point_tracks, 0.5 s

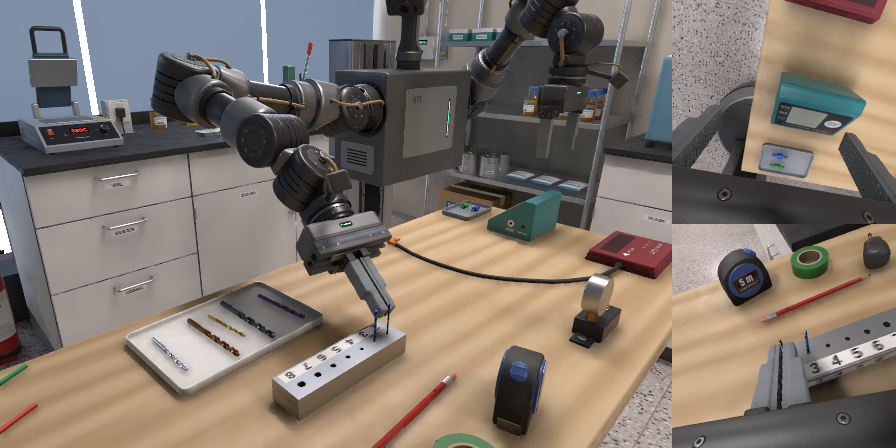R 54 97 558, 46 76 -45, -83 19 -53, 1. L 435 -151 922, -1 94 35, -73 23 -65, 110. Camera 1192, 1 -94 -35
0: (334.1, 226.7, 0.612)
1: (387.0, 301.3, 0.563)
2: (373.2, 306.2, 0.552)
10: (565.8, 83.5, 0.881)
11: (540.4, 151.0, 0.880)
12: (568.2, 142.7, 0.964)

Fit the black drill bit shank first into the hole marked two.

0: (334.0, 229.7, 0.613)
1: (387.3, 304.3, 0.565)
2: (372.5, 309.6, 0.553)
10: (565.8, 83.5, 0.881)
11: (540.4, 151.1, 0.880)
12: (568.2, 142.7, 0.964)
